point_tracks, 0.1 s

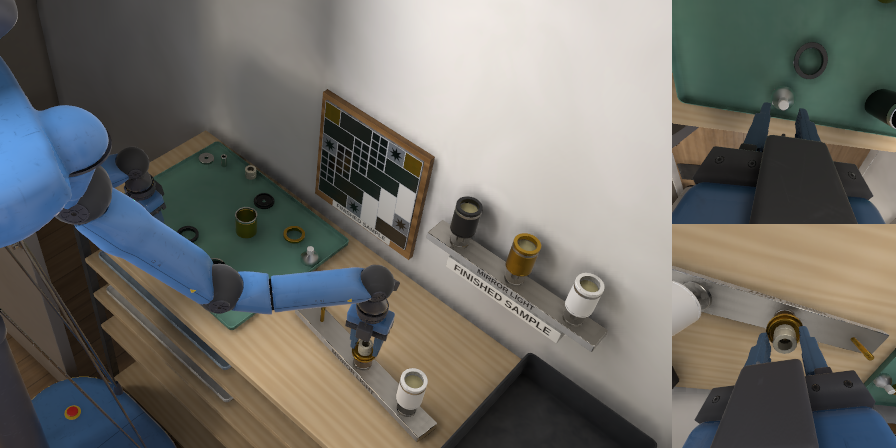R 68 273 1777, -7 68 73, -92 -32 22, 43. L -462 -7 1988, 3 60 80, 73 54 -43, 38. Base. Camera 1573, 8 -68 -73
0: (370.3, 312.1, 1.690)
1: (377.9, 348.7, 1.771)
2: (352.1, 338.8, 1.784)
10: (141.6, 190.3, 1.892)
11: (159.4, 226.5, 1.975)
12: (145.1, 214.3, 2.000)
base: (0.000, 0.000, 0.000)

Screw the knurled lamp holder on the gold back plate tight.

0: (370.1, 312.0, 1.690)
1: (378.8, 343.6, 1.780)
2: (351.3, 343.9, 1.775)
10: (141.7, 190.3, 1.892)
11: (159.5, 226.5, 1.975)
12: (145.2, 214.3, 2.000)
